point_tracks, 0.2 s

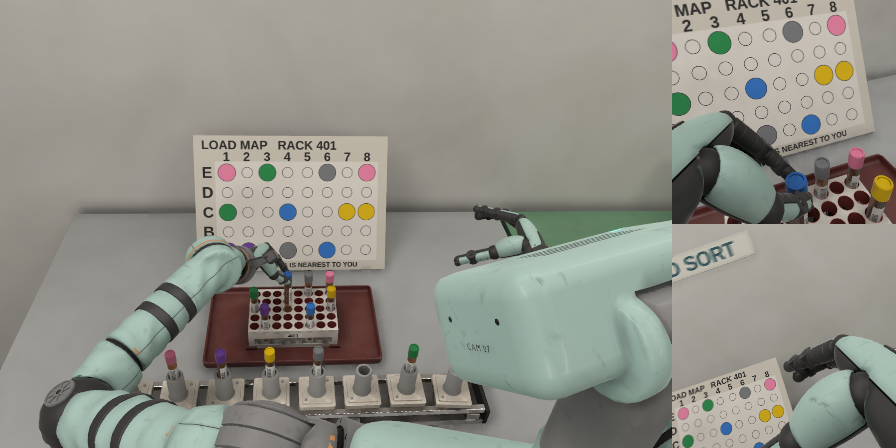R 189 15 784, -84 -2 55, 42 -67 61, 81, tips 13 -10 103, 18 89 104, 3 90 105. L -94 97 1060, 59 57 57, 15 62 -77, 5, tips 13 -26 104, 13 -50 106, 5 -38 53. Camera 883, 5 -78 -62
0: (561.5, 236.8, 0.718)
1: (460.3, 259.6, 0.753)
2: (479.9, 210.4, 0.815)
3: (0.013, -0.010, 0.103)
4: (0.018, 0.089, 0.104)
5: (0.003, 0.090, 0.105)
10: (241.3, 239.2, 0.991)
11: (285.4, 279.2, 1.050)
12: (284.3, 269.9, 1.070)
13: (0.013, -0.026, 0.104)
14: (0.013, -0.050, 0.106)
15: (0.005, -0.038, 0.053)

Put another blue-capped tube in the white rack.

0: (561.5, 236.7, 0.719)
1: (460.3, 259.6, 0.754)
2: (479.9, 210.4, 0.815)
10: (241.6, 240.6, 0.993)
11: (285.4, 279.4, 1.054)
12: (284.6, 272.1, 1.070)
13: (0.015, -0.034, 0.102)
14: (0.014, -0.042, 0.103)
